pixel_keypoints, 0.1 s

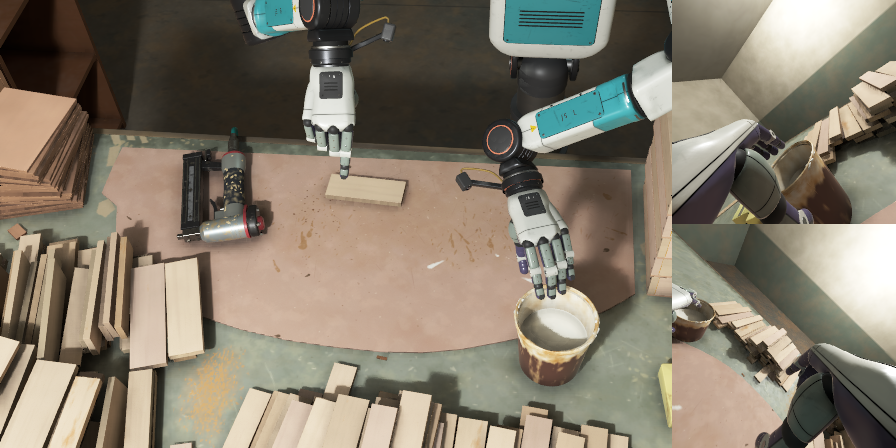R 15 -115 1381, 9 65 75, -7 76 -65, 53, tips 15 -2 122, 15 96 121, 6 37 87, -9 32 78, -19 32 71. L 311 86 1403, 18 92 36, -11 -34 93, 84, tips 15 2 122, 21 -96 121, 4 -97 123, -12 -97 120, -28 -96 101. Camera 1323, -10 -62 -78

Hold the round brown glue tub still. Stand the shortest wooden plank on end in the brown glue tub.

R504299513510369508512409512t500506500i500496500m500499499r500499499l501500500 L688489509686577502704609515t500489500i500508502m500511500r500510500l501505502
